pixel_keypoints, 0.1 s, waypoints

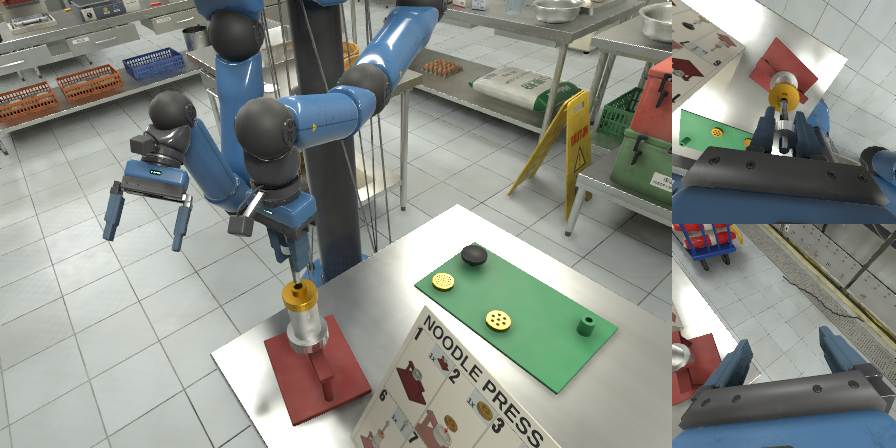R -316 24 714, -14 97 -19, -96 -18 -21, 94. L -69 52 685, 9 77 63, -79 -34 51, 27. Base. Camera 780, -9 -77 -63

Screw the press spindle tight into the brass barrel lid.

R324417501345529501272511500 L446476524450556518467570525 B500501500
